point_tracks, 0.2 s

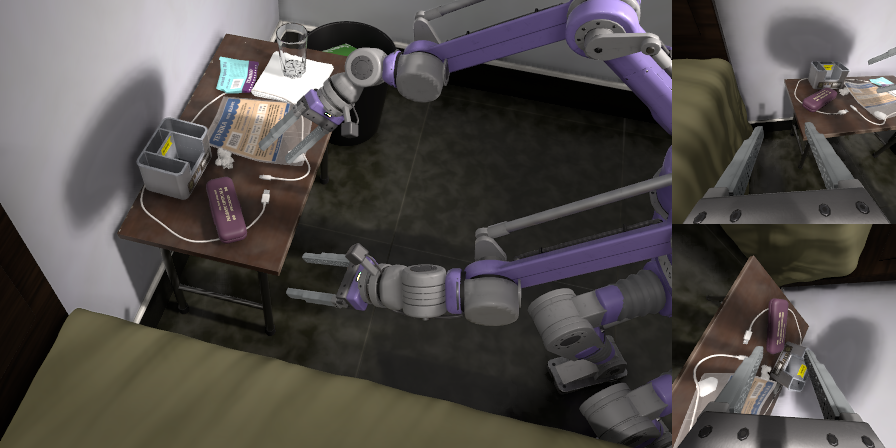R -111 -142 1378, -71 58 40, -64 -29 -71, 60. L -58 89 1238, -81 -6 58, 37 -82 44, 60. Camera 1194, 1 -58 -81
0: (321.0, 109.0, 1.330)
1: (291.7, 156.7, 1.406)
2: (262.5, 141.7, 1.349)
10: (359.4, 281.8, 1.168)
11: (310.5, 255.1, 1.255)
12: (292.4, 294.6, 1.220)

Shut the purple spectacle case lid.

0: (322.4, 107.5, 1.328)
1: (293.1, 155.4, 1.405)
2: (263.9, 140.3, 1.348)
10: (359.4, 281.6, 1.168)
11: (310.5, 255.0, 1.255)
12: (292.4, 294.5, 1.220)
